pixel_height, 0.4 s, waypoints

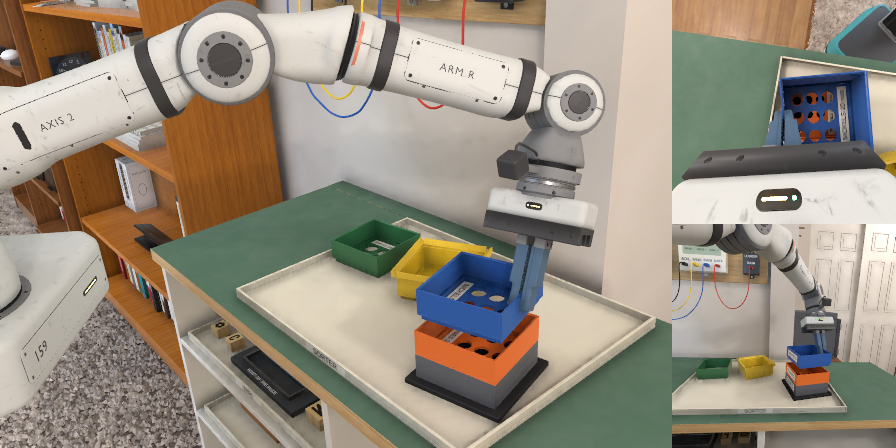R 177 404 645, -27 90 -34, -78 1 63, 2. Camera 537, -4 41 91, 100 9 0

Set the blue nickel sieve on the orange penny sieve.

R520300131501503500498
